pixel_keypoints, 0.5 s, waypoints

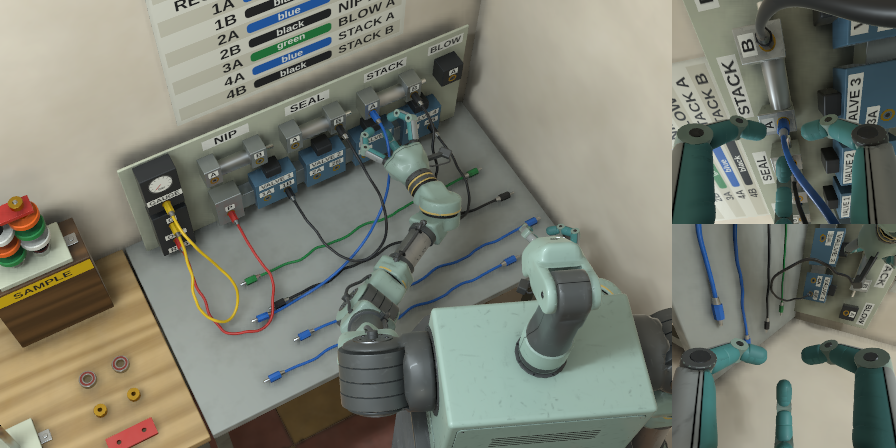R 402 23 1867, -30 -52 80, 19 -85 -48, 42, tips 0 -29 133, 25 15 133, -25 14 133. L 93 -205 1917, -46 -75 46, 32 35 88, 42, tips 0 29 133, 25 -15 133, -25 -15 132. Base. Camera 1761, -1 -51 -86

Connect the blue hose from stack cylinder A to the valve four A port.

R727565500t500500500i500500500m500500500 L588506430579450442570425448t500500500i500500500m500500500 B500500500
